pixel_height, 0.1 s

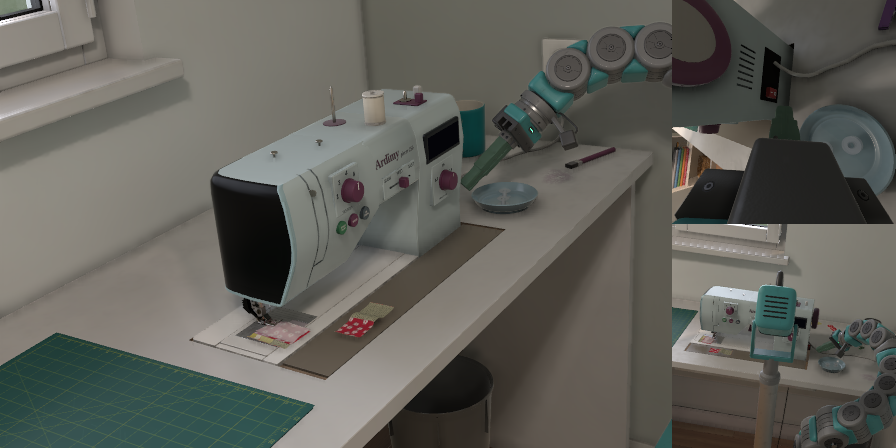R 167 539 1456, -74 63 -22, 41 69 60, 0. Camera 621, -4 38 93, 100 10 0

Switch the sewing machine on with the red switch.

R456180079495501505501
